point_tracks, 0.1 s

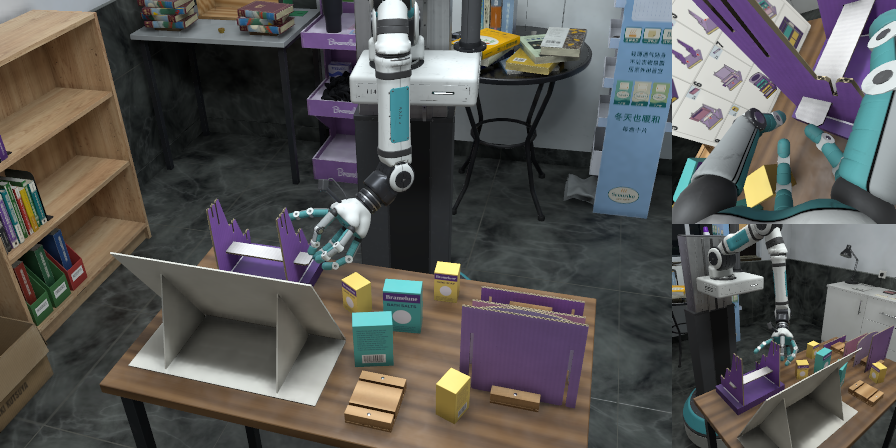R -45 64 1596, -71 70 -6, 50 56 66, 39, tips 0 -10 147, 110 -36 130, 21 29 147, -21 29 147, -35 -11 147. Base. Camera 1035, -6 -84 -54
0: (353.0, 214.0, 1.603)
1: (308.2, 244.3, 1.576)
2: (321.7, 258.3, 1.615)
3: (0.000, -0.010, 0.147)
4: (0.110, -0.036, 0.130)
5: (0.021, 0.029, 0.147)
6: (-0.021, 0.029, 0.147)
7: (-0.035, -0.011, 0.147)
base: (0.000, 0.000, 0.000)

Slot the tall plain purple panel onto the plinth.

0: (350.1, 213.5, 1.605)
1: (305.3, 243.6, 1.578)
2: (318.9, 257.8, 1.618)
4: (0.111, -0.036, 0.129)
5: (0.021, 0.030, 0.147)
6: (-0.022, 0.029, 0.147)
7: (-0.036, -0.011, 0.147)
